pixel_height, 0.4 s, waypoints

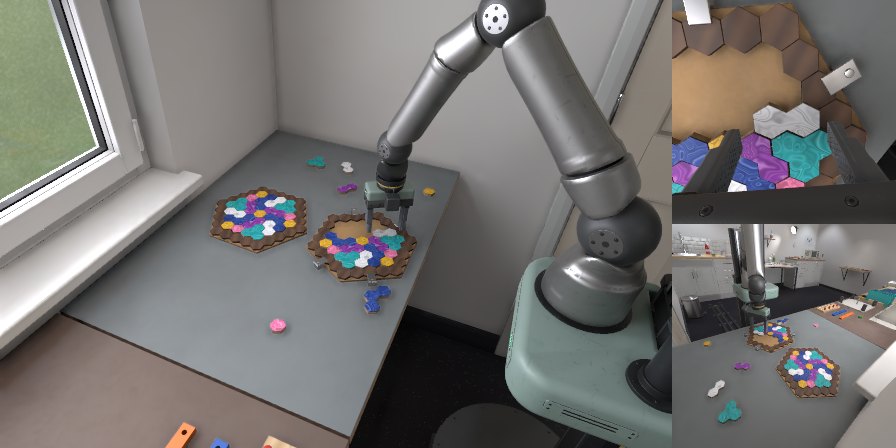R 141 704 893, 0 100 0, 99 0 14, 72. Base. Camera 748, 2 62 79, 100 -3 0

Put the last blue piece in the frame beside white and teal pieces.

R379266050500465500500 B500500500
